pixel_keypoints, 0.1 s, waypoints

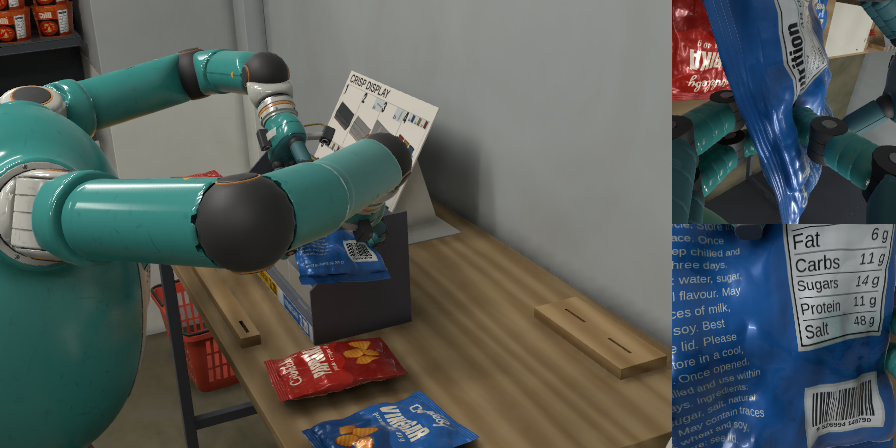R -8 29 1320, -28 45 85, 91 -15 38, 118, tips 0 -71 144, 12 64 146, -12 64 146. L -43 -28 1349, 29 88 -38, 29 -46 -84, 4, tips 0 10 144, 12 -11 145, -12 -11 145. Base. Camera 672, -7 -93 -36

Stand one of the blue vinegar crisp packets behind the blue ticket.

R527448469453523469548497473t500483494i500523493m500524492 L444349495468450501464459498t500491495i500508497m500507497 B500500500
